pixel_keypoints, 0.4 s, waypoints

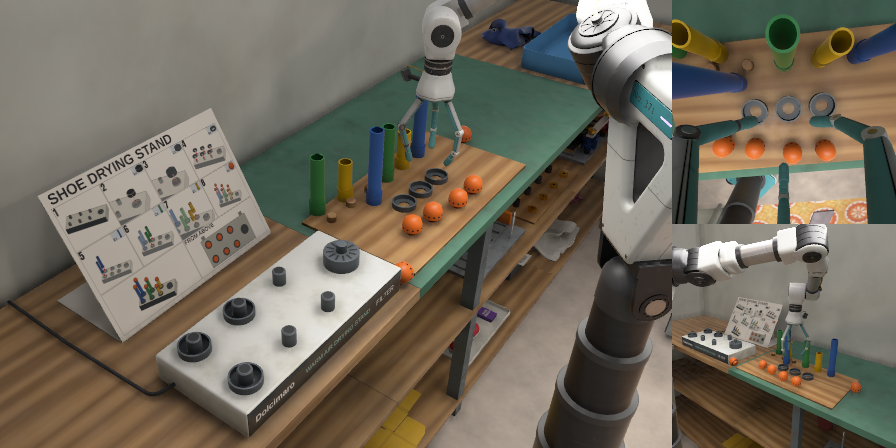R 215 -161 1589, -1 82 57, 95 -17 25, 82, tips 0 -48 199, 41 24 199, -41 23 199. Base. Camera 1742, 1 -81 -58

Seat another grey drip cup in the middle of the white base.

R605334561579403563622399556t500500500i500500500m500500500 B500500500
